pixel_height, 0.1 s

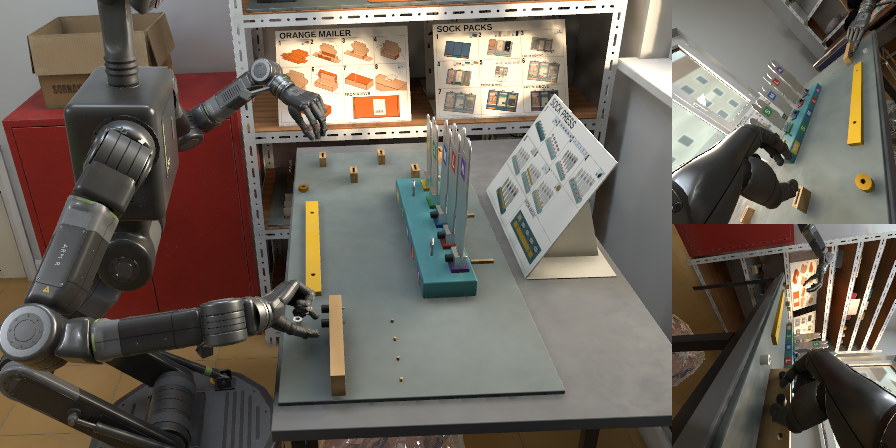R -72 762 1004, 74 65 18, -2 -25 97, 14, tips 15 26 124, 15 66 126, 6 43 74, -10 40 66, -21 39 59. L -81 653 1677, 40 90 -19, -57 41 71, 27, tips 15 -26 125, 24 -68 125, 6 -68 126, -10 -40 66, -21 -39 60. Base. Camera 807, -2 48 87, 100 4 0

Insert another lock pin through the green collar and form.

R318321045500500500487t500510500i501490500m500500500r500499500l500500500 L314133154t500501500i500499500m500500500r500500500l501501499 B500500500
